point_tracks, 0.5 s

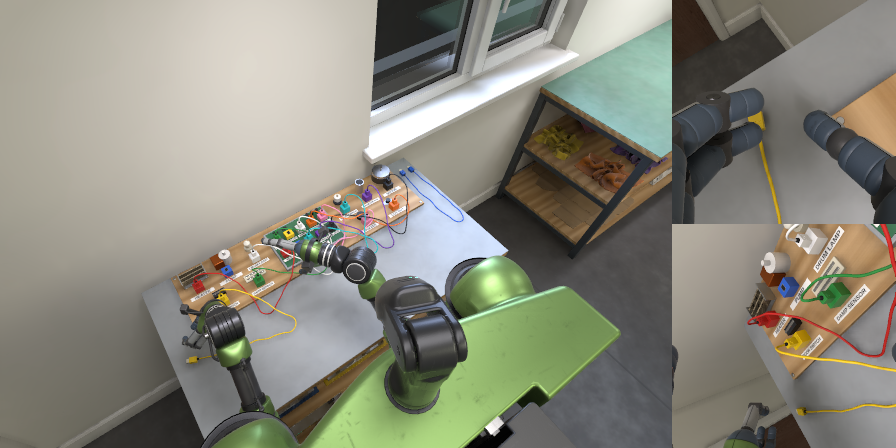R -139 87 1156, -68 11 72, 65 54 53, 126, tips 0 -75 146, 12 74 146, -12 74 146. L -392 297 1134, -63 49 59, 6 -73 68, 24, tips 0 21 146, 12 -20 146, -12 -20 147. Base. Camera 1995, -2 -61 -79
0: (312.8, 251.9, 1.069)
1: (265.8, 240.6, 1.117)
2: (303.3, 266.9, 1.195)
3: (0.000, -0.075, 0.146)
4: (0.012, 0.074, 0.146)
5: (-0.012, 0.074, 0.146)
10: (211.8, 315.8, 1.063)
11: (194.1, 324.4, 1.149)
12: (189.3, 339.0, 1.119)
13: (0.000, 0.021, 0.146)
14: (0.012, -0.020, 0.146)
15: (-0.012, -0.020, 0.147)
base: (0.000, 0.000, 0.000)

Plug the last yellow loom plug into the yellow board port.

0: (312.8, 251.9, 1.069)
1: (265.7, 240.7, 1.117)
2: (303.3, 267.0, 1.195)
3: (0.000, -0.075, 0.145)
10: (222.8, 337.9, 1.100)
11: (190.6, 340.9, 1.157)
12: (185.2, 354.6, 1.123)
13: (0.000, 0.020, 0.145)
